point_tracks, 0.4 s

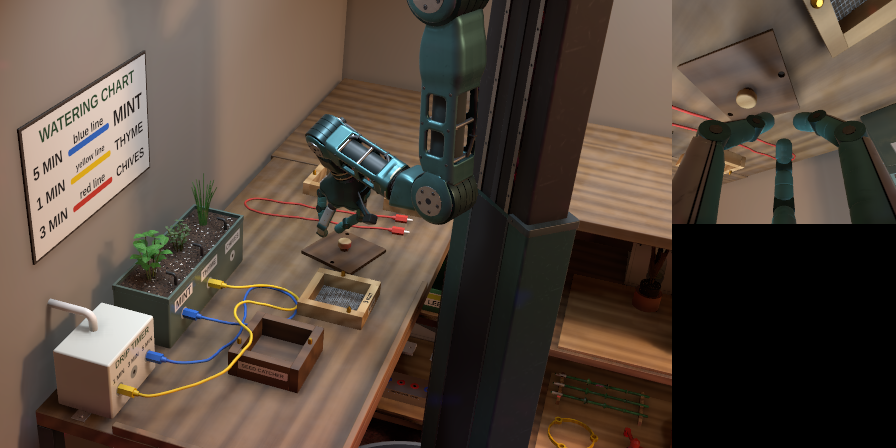R -13 2 1899, -29 64 71, -96 -18 -22, 24, tips 0 -21 153, 17 10 152, -18 10 152. Base. Camera 1042, 6 -86 -50
0: (345.8, 183.9, 1.813)
1: (338.9, 225.9, 1.903)
2: (317.8, 221.9, 1.894)
3: (0.000, -0.021, 0.153)
4: (0.017, 0.010, 0.152)
5: (-0.018, 0.010, 0.152)
base: (0.000, 0.000, 0.000)

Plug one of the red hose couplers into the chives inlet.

0: (372.0, 176.8, 1.868)
1: (365.0, 219.2, 1.956)
2: (346.8, 208.4, 1.961)
3: (0.000, -0.020, 0.153)
